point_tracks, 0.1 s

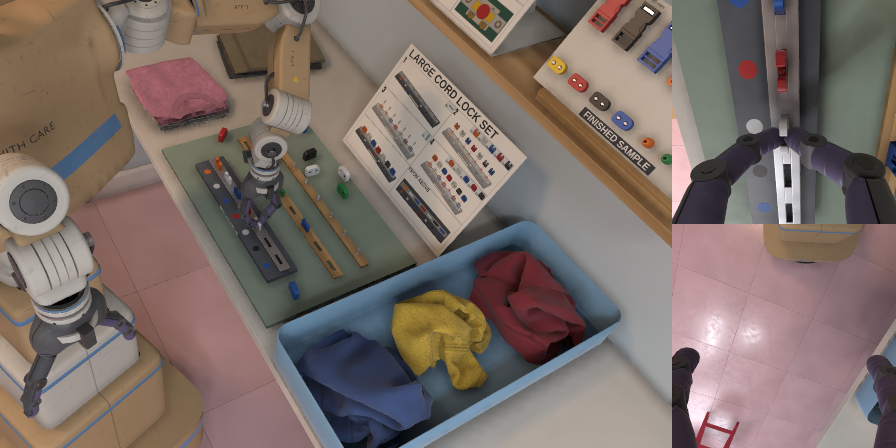R -324 184 849, -15 64 75, 63 -53 57, 126, tips 0 -74 146, 0 74 147. L -170 -7 1440, -17 66 73, 84 -28 46, 0, tips 0 9 146, 0 -8 147. Base. Camera 1153, 14 -64 -75
0: (66.9, 316.0, 0.759)
1: (30.8, 405.7, 0.807)
2: (127.5, 331.0, 0.891)
3: (0.000, -0.074, 0.146)
4: (0.000, 0.074, 0.147)
10: (261.9, 180.3, 1.353)
11: (260.9, 218.3, 1.445)
12: (252.6, 220.9, 1.435)
13: (0.000, 0.009, 0.146)
14: (0.000, -0.008, 0.147)
base: (0.000, 0.000, 0.000)

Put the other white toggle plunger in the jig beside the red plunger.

0: (66.7, 315.9, 0.759)
1: (30.8, 405.6, 0.807)
2: (127.5, 330.9, 0.891)
10: (262.0, 180.4, 1.353)
11: (260.9, 218.4, 1.445)
12: (252.7, 221.0, 1.436)
13: (0.000, 0.007, 0.145)
14: (0.000, -0.005, 0.146)
